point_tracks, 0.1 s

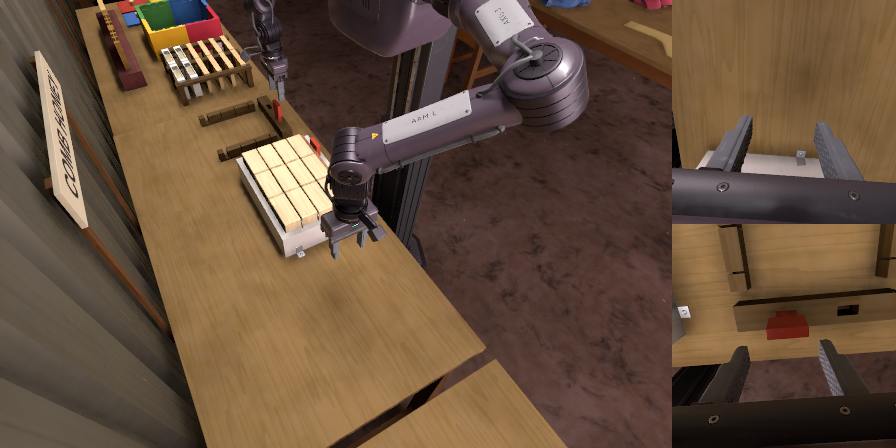R -202 -453 1325, -1 62 78, -49 -68 54, 64. L 27 52 869, -1 63 78, -87 38 -31, 57. Base. Camera 908, 1 -62 -78
0: (271.5, 56.9, 1.232)
1: (280.8, 96.7, 1.303)
2: (271.0, 84.5, 1.348)
10: (348.6, 211.4, 0.775)
11: (331.8, 253.1, 0.857)
12: (361.5, 239.6, 0.881)
base: (0.000, 0.000, 0.000)

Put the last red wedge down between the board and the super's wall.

0: (271.9, 60.1, 1.242)
1: (281.1, 99.5, 1.313)
2: (271.3, 87.2, 1.359)
10: (348.4, 211.5, 0.776)
11: (331.6, 253.2, 0.857)
12: (361.3, 239.7, 0.881)
